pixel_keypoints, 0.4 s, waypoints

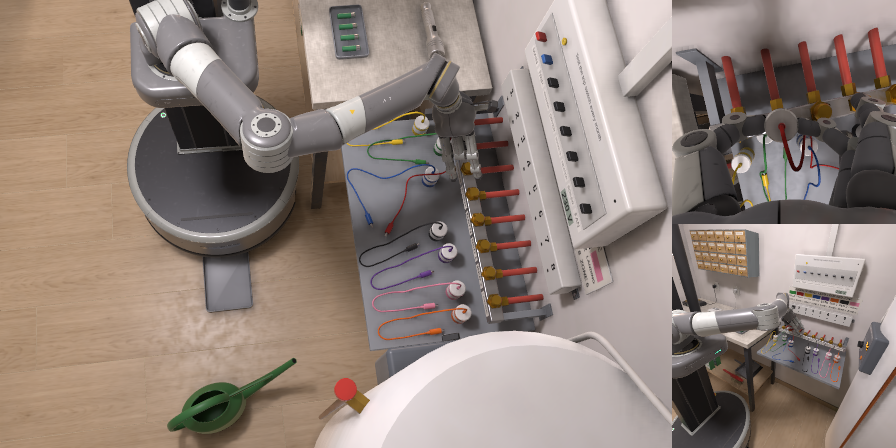R 328 -210 1627, 40 37 84, -13 93 -35, 33, tips 0 -33 156, 30 95 176, 0 24 157, -30 95 176. Base. Camera 1597, 6 -31 -95

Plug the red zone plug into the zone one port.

R617336497629363496628383499t500520492i500500500m500468484r500500500 B500500500
